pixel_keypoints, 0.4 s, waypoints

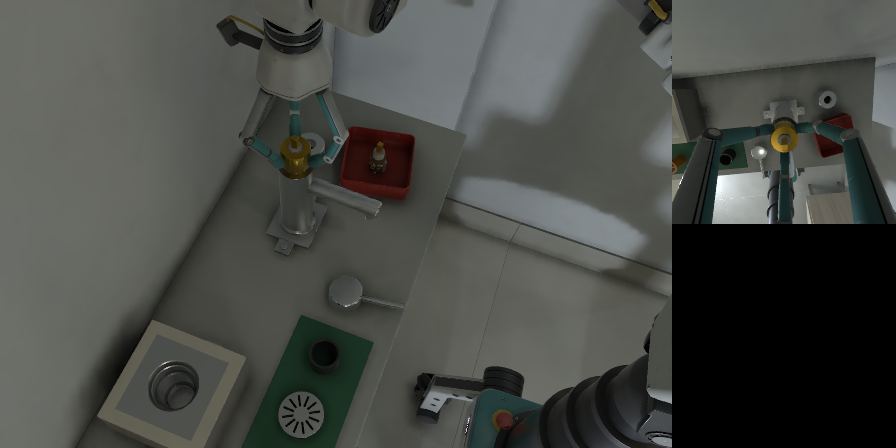R -52 -92 820, -4 50 87, 84 -45 30, 34, tips 0 -23 198, 21 12 199, -19 12 199. Base. Camera 840, 4 -50 -86

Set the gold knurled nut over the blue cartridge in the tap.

R458300504444389515474397492t500531489i459476480m539477481 B500500500
